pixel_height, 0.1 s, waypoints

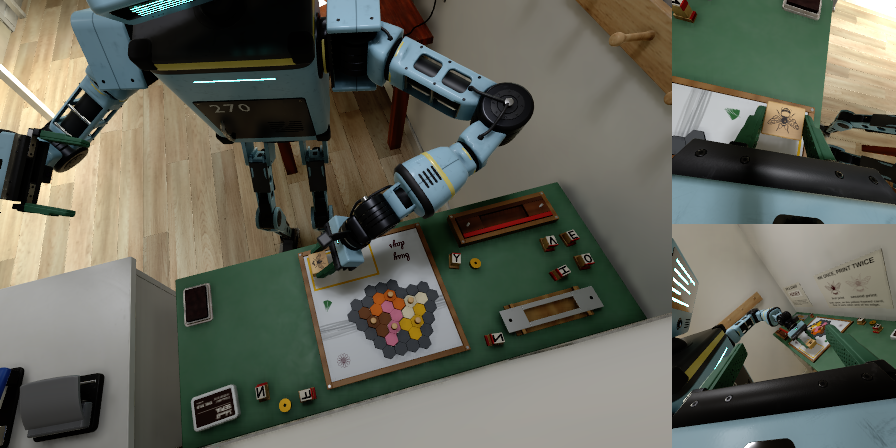R -475 466 335, 98 7 -17, -19 38 -90, 110. L -83 770 287, -62 77 -16, -25 0 97, 50. Base. Camera 847, -5 89 45, 100 6 0

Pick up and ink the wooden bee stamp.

R071176381500500500500 L349255069500501499490 B500500500
